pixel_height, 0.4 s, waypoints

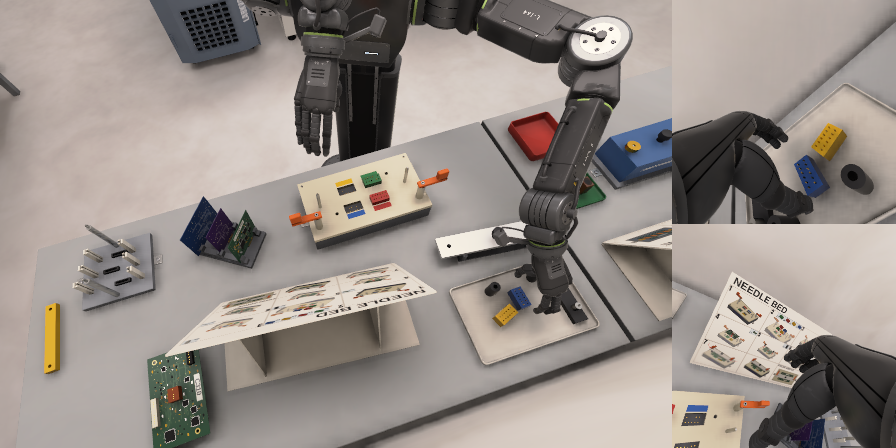R -41 451 421, 0 100 0, -22 0 -98, 81, tips 13 -10 103, 18 89 104, 3 90 105, -11 90 102, -24 88 86. L 354 723 206, 0 100 0, -33 0 94, 65, tips 12 0 104, 20 -78 106, 6 -79 106, -8 -34 56, -18 -33 50. Base. Camera 794, -6 89 46, 100 7 0

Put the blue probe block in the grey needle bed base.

R328127343500500500500 L527291062500500500495t500495500i500504500m500505500r500500500l500500500 B500500500
